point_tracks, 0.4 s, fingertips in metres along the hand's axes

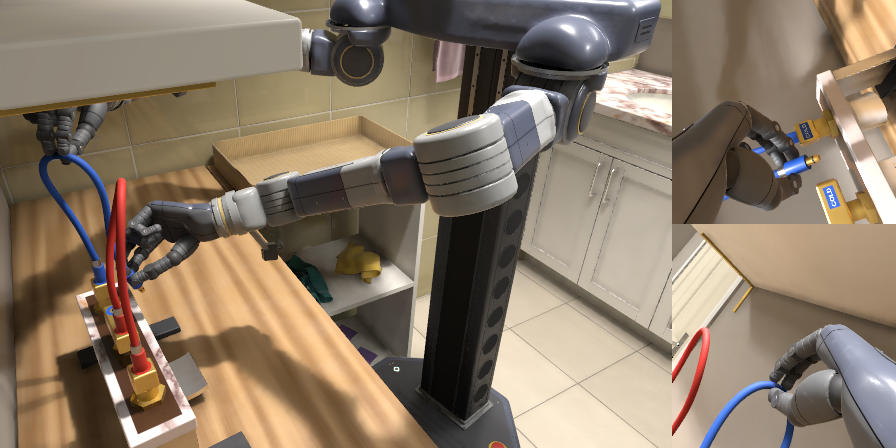R -326 -88 623, -4 91 -42, -3 -42 -91, 4, tips 17 39 123, 24 58 126, 7 57 124, -10 43 56, -22 42 51. L -287 66 735, -60 65 -46, 78 37 -50, 12, tips 15 -29 124, 24 -55 126, 6 -57 125, -10 -41 65, -21 -39 59. Base. Camera 1432, 0 -86 -50
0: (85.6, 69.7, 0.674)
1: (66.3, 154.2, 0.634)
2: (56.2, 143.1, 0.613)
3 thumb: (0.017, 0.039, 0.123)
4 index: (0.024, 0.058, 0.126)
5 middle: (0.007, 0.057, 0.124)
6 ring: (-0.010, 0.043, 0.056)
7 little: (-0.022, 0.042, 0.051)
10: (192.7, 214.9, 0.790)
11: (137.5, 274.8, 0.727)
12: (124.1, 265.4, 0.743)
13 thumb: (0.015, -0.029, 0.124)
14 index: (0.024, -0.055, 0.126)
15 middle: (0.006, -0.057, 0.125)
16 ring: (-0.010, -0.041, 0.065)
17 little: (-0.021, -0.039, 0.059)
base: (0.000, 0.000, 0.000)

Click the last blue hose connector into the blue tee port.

0: (85.5, 68.9, 0.673)
1: (65.6, 152.5, 0.632)
2: (57.1, 143.3, 0.614)
3 thumb: (0.017, 0.055, 0.117)
4 index: (0.022, 0.048, 0.122)
5 middle: (0.006, 0.050, 0.121)
7 little: (-0.021, 0.041, 0.052)
10: (193.0, 214.8, 0.790)
11: (134.7, 272.3, 0.729)
12: (126.4, 266.4, 0.739)
13 thumb: (0.022, -0.078, 0.097)
14 index: (0.018, -0.032, 0.112)
15 middle: (0.004, -0.035, 0.111)
16 ring: (-0.010, -0.041, 0.060)
17 little: (-0.021, -0.039, 0.056)
